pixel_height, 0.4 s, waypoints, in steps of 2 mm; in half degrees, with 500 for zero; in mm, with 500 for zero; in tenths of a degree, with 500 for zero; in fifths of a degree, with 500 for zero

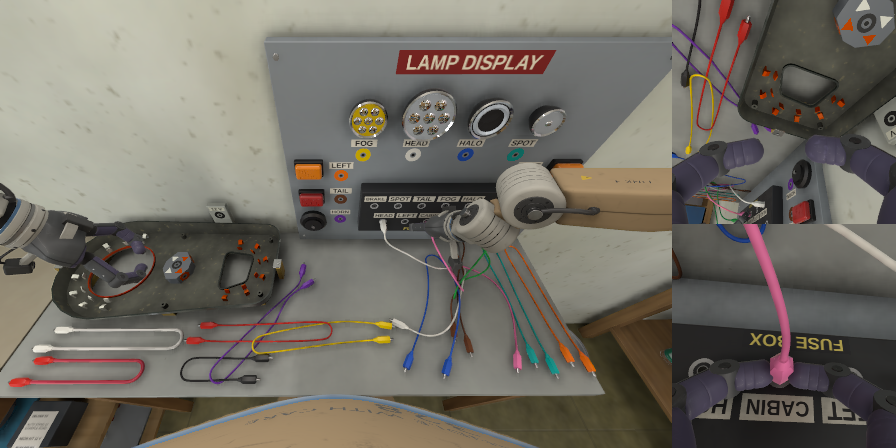R 229 496 403, -4 78 63, -100 0 -7, 8, tips 0 -15 130, 0 10 129. L -341 394 240, 38 90 22, -50 0 87, 26, tips 0 22 130, 0 -21 131. Base. Head 0 50. Camera 1469, 0 77 64, 100 0 0

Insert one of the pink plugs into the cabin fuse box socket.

R425220488500501500492t500519487i500473480 L145260538500500500499t500500500i500500500 B500500500
